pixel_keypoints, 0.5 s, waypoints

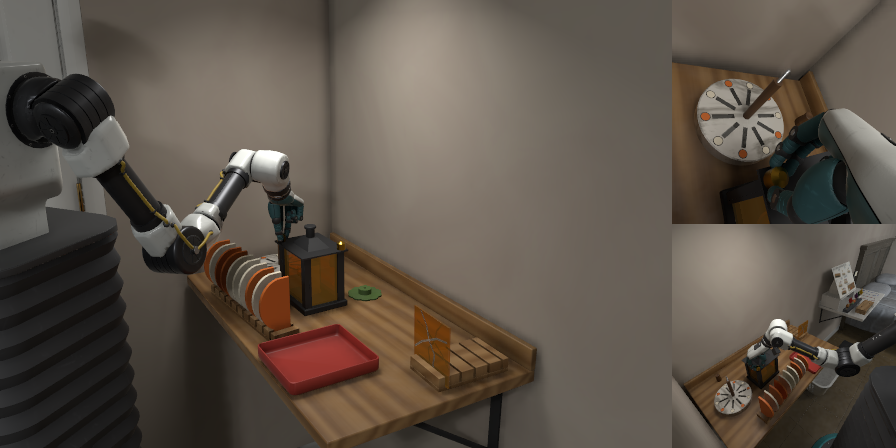R -139 27 1572, 1 96 30, 21 -29 93, 15, tips 13 32 124, 24 61 125, 7 62 125, -10 40 61, -21 40 55. Base. Camera 666, -1 -95 -30

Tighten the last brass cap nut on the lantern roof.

R443446500441514510449513492t504510498i499494498m500496499r500501496l500500498 B500500501
